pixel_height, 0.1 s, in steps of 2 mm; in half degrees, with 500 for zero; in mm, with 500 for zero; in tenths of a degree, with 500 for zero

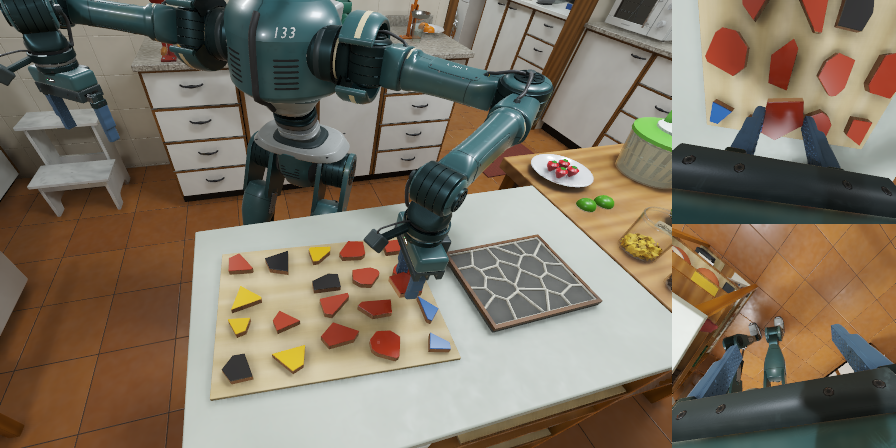R -495 359 636, 0 100 0, -93 0 37, 110. L 150 482 362, -1 100 1, -15 -1 99, 46. Base. Camera 1441, 3 69 72, 100 -5 0

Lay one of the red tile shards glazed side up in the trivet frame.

R089127541 L430282479501461499497 B500500500
